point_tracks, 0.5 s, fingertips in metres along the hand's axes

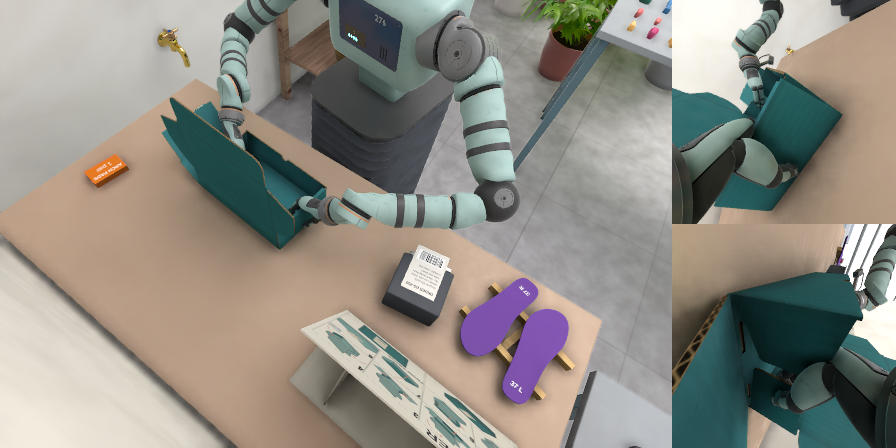R -301 -150 1006, -63 76 18, 71 65 -26, 0, tips 8 29 104, 18 41 105, 4 40 103. L -83 -5 957, -34 55 76, 75 65 -14, 5, tips 11 -31 104, 17 -48 104, 3 -49 104. Base. Camera 1645, 6 -51 -86
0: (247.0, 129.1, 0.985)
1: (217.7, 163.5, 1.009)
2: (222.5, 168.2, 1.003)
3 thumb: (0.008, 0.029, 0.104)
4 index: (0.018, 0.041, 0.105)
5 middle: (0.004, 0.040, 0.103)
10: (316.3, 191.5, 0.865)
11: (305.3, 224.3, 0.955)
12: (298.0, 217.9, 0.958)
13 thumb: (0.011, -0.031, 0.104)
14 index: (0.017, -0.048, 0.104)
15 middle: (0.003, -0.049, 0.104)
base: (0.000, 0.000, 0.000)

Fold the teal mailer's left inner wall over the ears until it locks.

0: (246.6, 129.6, 0.985)
1: (217.2, 164.0, 1.009)
2: (222.1, 168.6, 1.004)
3 thumb: (0.008, 0.042, 0.100)
4 index: (0.017, 0.032, 0.101)
5 middle: (0.004, 0.038, 0.102)
10: (315.2, 194.3, 0.882)
11: (303.8, 226.4, 0.970)
12: (297.8, 221.1, 0.974)
13 thumb: (0.014, -0.041, 0.101)
14 index: (0.017, -0.047, 0.104)
15 middle: (0.003, -0.050, 0.105)
